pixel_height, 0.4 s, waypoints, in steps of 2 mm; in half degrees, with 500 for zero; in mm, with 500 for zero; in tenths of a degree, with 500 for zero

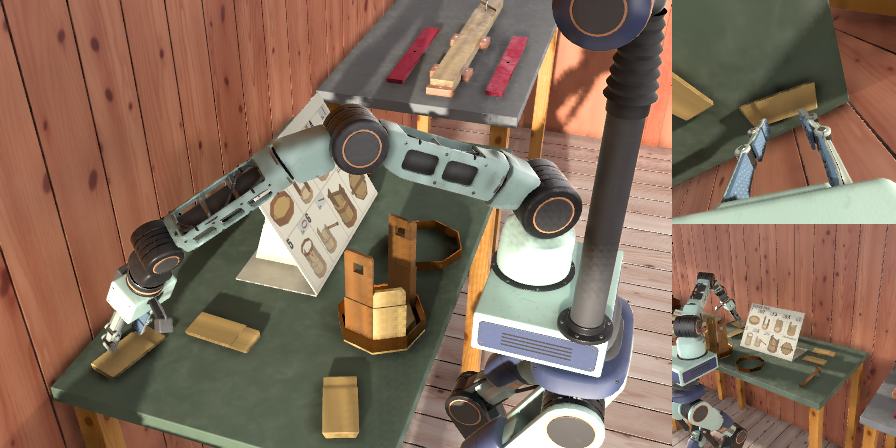R -410 982 1090, -39 88 28, -62 -3 -78, 53. Base. Camera 1856, -2 57 82, 100 3 0

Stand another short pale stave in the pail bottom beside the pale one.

R137316448471540495524
